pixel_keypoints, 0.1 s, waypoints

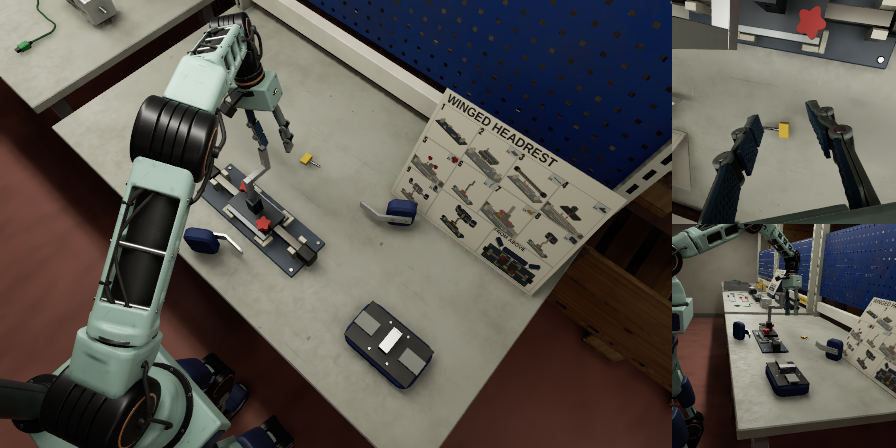R -146 -196 1025, 16 56 82, -94 -17 30, 55. Base. Camera 1830, 0 -44 -90

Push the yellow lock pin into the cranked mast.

R442319526467368541437379515 B499499500
